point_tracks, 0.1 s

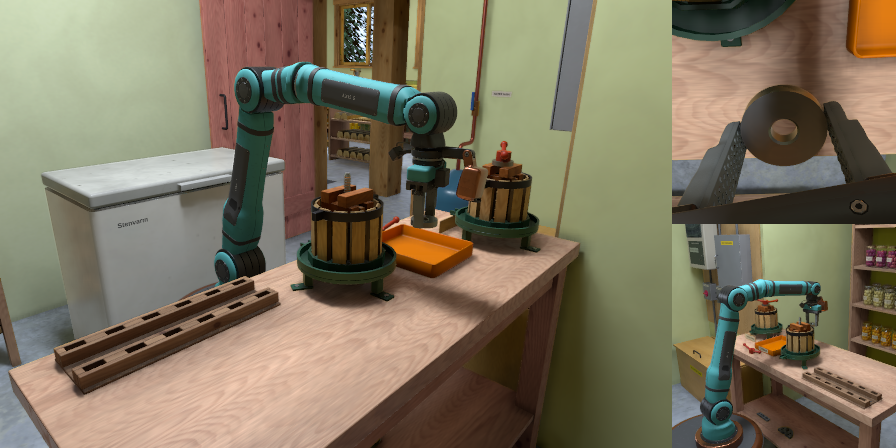R 192 -13 1029, 0 95 32, 53 -27 81, 57. Base. Camera 500, 0 -95 -32
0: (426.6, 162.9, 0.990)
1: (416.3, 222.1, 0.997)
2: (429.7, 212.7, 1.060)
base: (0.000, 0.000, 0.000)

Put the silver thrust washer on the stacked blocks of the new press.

0: (405.5, 136.3, 0.988)
1: (396.6, 195.3, 0.999)
2: (408.7, 188.3, 1.054)
